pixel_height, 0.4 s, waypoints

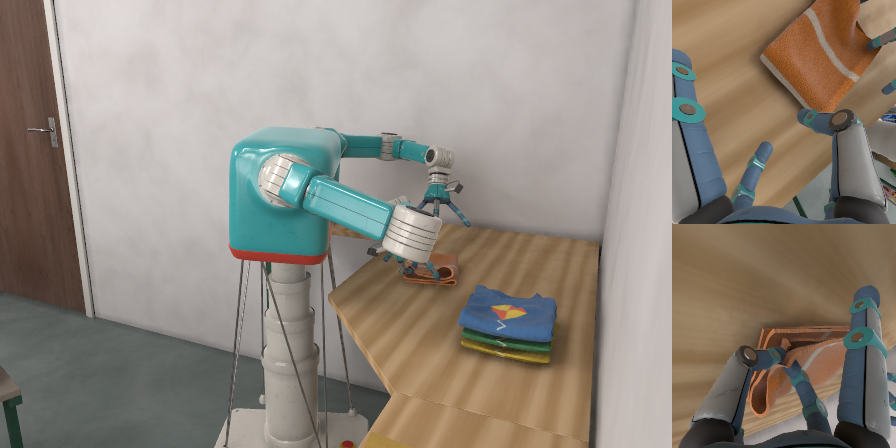R 206 529 1390, 27 85 45, 57 -52 64, 0, tips 0 -7 122, 84 0 118, 0 7 121, -76 0 121. L 300 470 1591, -9 90 -42, -18 -43 -88, 40, tips 0 27 123, 96 0 109, 0 -26 123, -92 0 112. Base. Camera 564, 0 28 96, 100 0 0

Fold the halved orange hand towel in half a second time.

R411268036500500500520t500489502i511500491m500511502r481500489 L434226094500500500501t500500500i500500500m500500500r496500496 B500500500
